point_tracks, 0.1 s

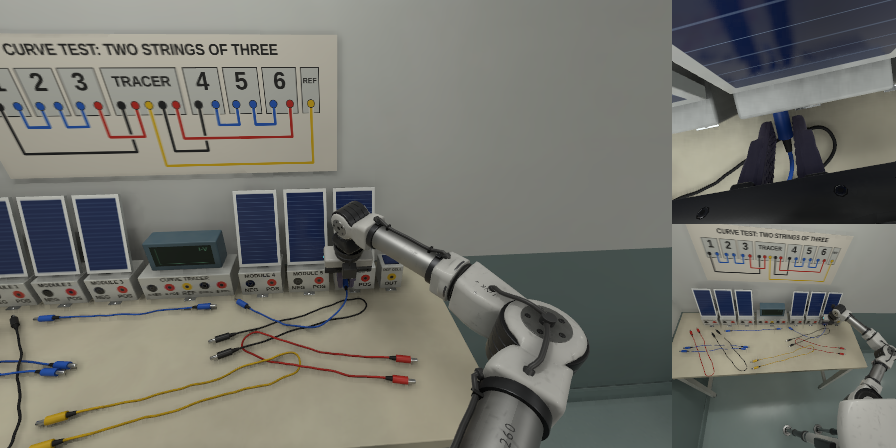R 25 151 770, -3 71 70, 100 -3 7, 18. Base. Head 0 30. Camera 566, 0 -87 -50
0: (347.3, 251.3, 0.686)
1: (337.5, 281.3, 0.769)
2: (352.0, 280.6, 0.772)
base: (0.000, 0.000, 0.000)
head: (0.000, 0.523)

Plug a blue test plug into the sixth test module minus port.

0: (347.4, 251.4, 0.686)
1: (335.5, 281.4, 0.768)
2: (354.1, 280.5, 0.772)
head: (0.002, 0.524)
